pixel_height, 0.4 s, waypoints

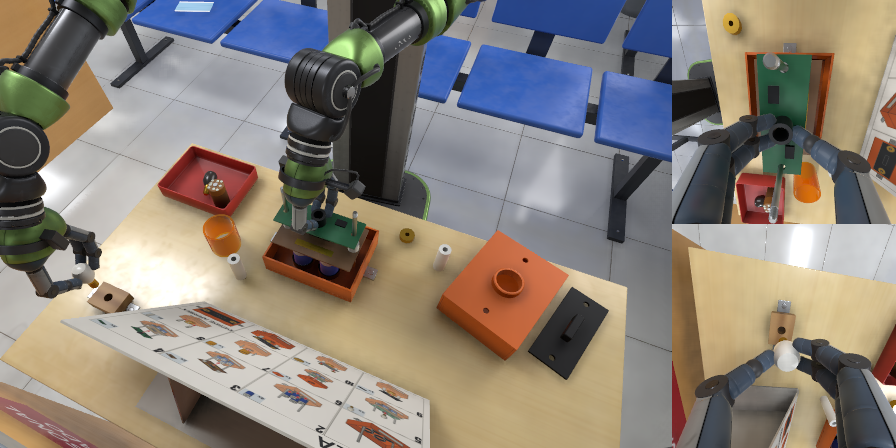R -419 576 309, 2 100 6, 18 -6 98, 18, tips 0 -17 144, 12 18 146, -12 18 146. L -42 558 401, 6 100 8, -46 10 -88, 13, tips 0 15 144, 12 -17 145, -12 -14 145. Base. Camera 693, -1 82 57, 100 2 0

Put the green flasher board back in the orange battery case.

R079272118500500500485t500521491i500481493m500479491 L317224111500500500487t500479491i500522490m500519491 B500500500
